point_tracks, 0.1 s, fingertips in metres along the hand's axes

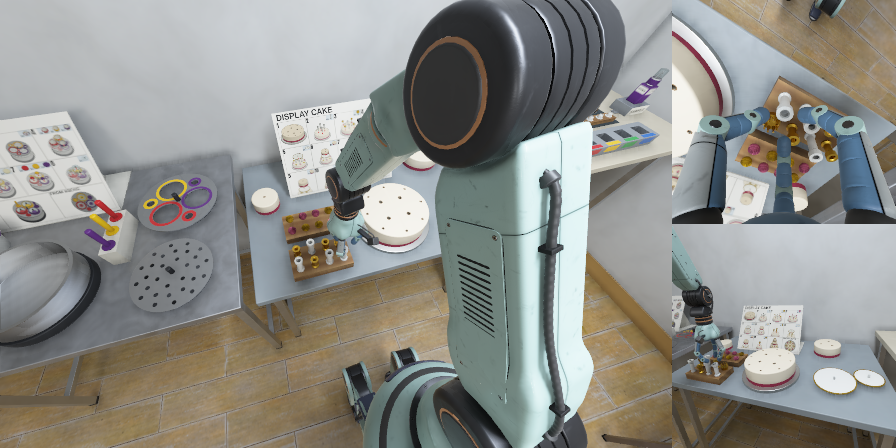R 25 55 725, 0 57 82, -96 22 -15, 38, tips 0 -27 146, 23 13 146, -23 13 146. Base. Camera 746, 0 -57 -82
0: (344.9, 217.7, 0.627)
1: (353.1, 239.8, 0.730)
2: (333.9, 244.5, 0.721)
3 thumb: (0.000, -0.027, 0.146)
4 index: (0.023, 0.013, 0.146)
5 middle: (-0.023, 0.013, 0.146)
base: (0.000, 0.000, 0.000)

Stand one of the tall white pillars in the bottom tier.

0: (344.8, 219.6, 0.632)
1: (353.0, 241.5, 0.735)
2: (333.8, 246.2, 0.726)
